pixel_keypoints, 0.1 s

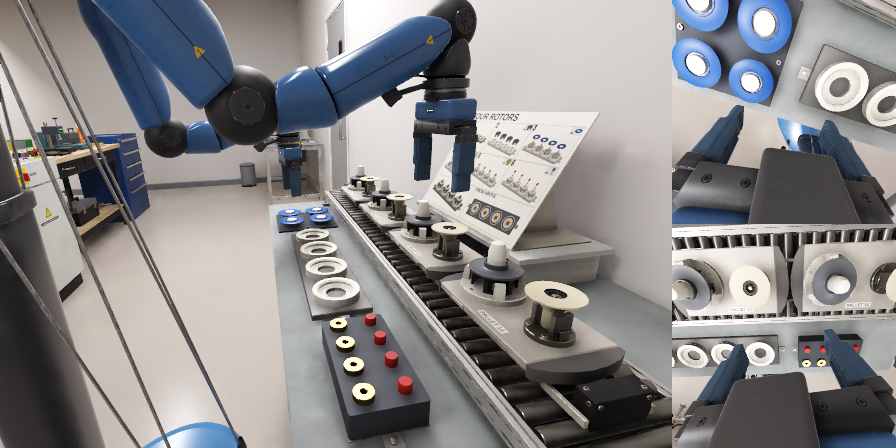R 172 -76 589, 3 95 31, 34 28 -90, 94. L -131 -105 1061, 3 95 31, 34 28 -90, 94. Base. Camera 322, -3 -95 -31

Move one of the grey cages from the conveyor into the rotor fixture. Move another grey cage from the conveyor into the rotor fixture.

R608317501 L453385500 B529537466
